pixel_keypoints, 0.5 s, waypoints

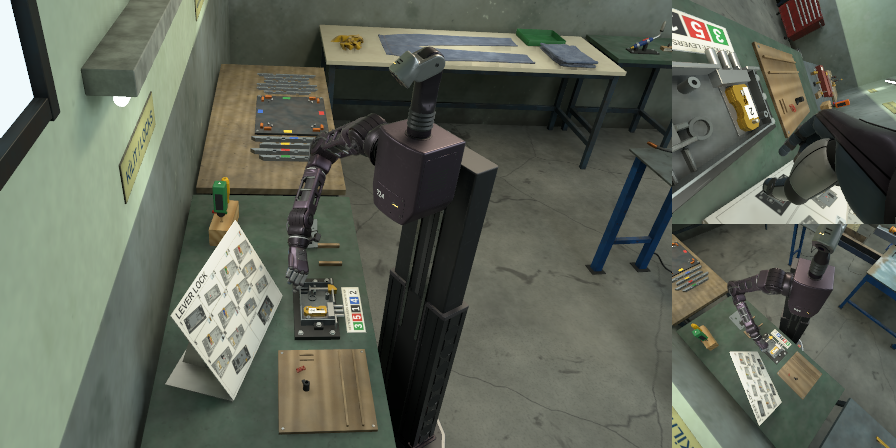R -131 185 1782, -41 84 35, 38 50 -78, 18, tips 12 19 105, 13 61 106, 6 37 62, -8 34 55, -18 32 50. Base. Camera 1270, 7 -81 -58

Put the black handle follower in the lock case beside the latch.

R479587443461637436467649430t500500500i500500500r500500500l500500500 B500500500
